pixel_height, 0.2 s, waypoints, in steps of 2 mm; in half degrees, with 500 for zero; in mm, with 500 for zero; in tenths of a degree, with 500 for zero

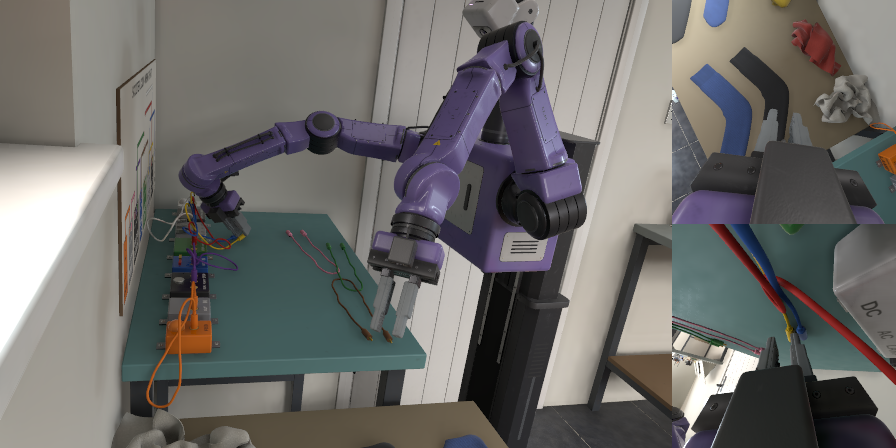R -200 497 1406, 48 78 39, -85 31 42, 20. L 110 356 678, -20 84 -51, -93 1 38, 20. Base. Camera 1349, 3 31 95, 99 -11 0

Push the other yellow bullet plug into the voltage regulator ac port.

R239231422515498513501 L387324496500501500500
